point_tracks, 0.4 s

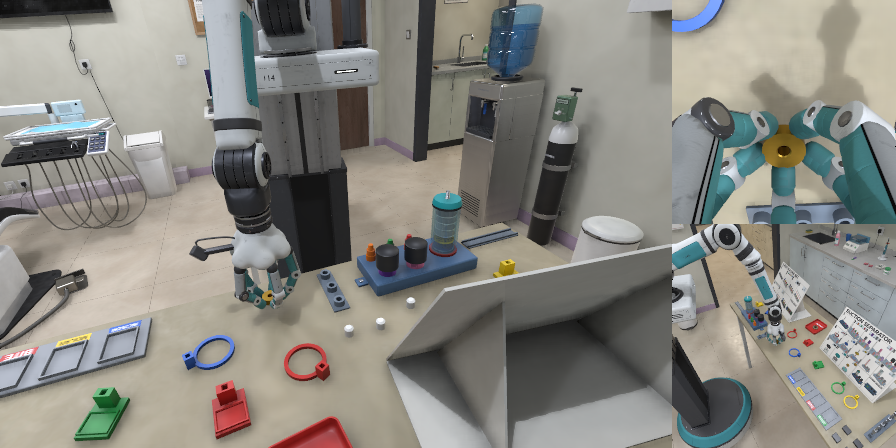R -123 133 648, 8 87 48, 63 -41 66, 25, tips 0 -21 146, 19 -6 146, 12 17 146, -13 17 145, -19 -7 145. Base. Camera 1319, -7 -87 -48
0: (257.2, 239.4, 0.590)
1: (259.5, 301.3, 0.633)
2: (277.9, 287.9, 0.663)
3: (0.000, -0.021, 0.146)
4: (0.019, -0.006, 0.146)
5: (0.012, 0.017, 0.146)
6: (-0.013, 0.017, 0.145)
7: (-0.019, -0.007, 0.145)
base: (0.000, 0.000, 0.000)

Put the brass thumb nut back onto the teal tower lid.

0: (296.1, 196.4, 0.582)
1: (300.1, 260.6, 0.627)
2: (308.7, 251.8, 0.651)
3: (0.000, -0.012, 0.142)
4: (0.008, -0.003, 0.140)
5: (0.006, 0.006, 0.140)
6: (-0.005, 0.007, 0.140)
7: (-0.008, -0.003, 0.140)
